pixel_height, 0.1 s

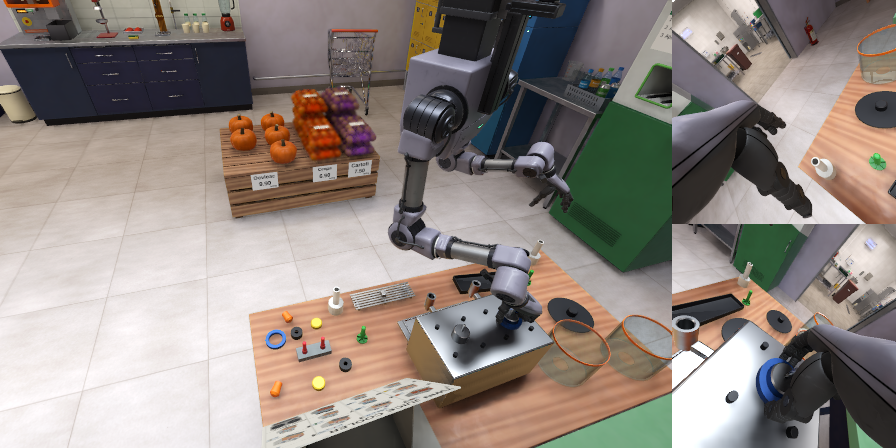R 536 824 584, 0 100 0, 94 0 33, 60, tips 15 9 124, 24 84 125, 5 84 125, -12 43 56, -28 40 51. L 835 745 1030, 0 100 0, -98 0 19, 96, tips 15 12 123, 26 -105 124, 5 -106 125, -16 -106 122, -40 -102 103. Base. Camera 1038, 2 64 77, 100 -3 0

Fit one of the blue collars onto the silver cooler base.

R508316209500500500485t502522497i499487499m500490499r500500500l500500500 L548205292 B500500500
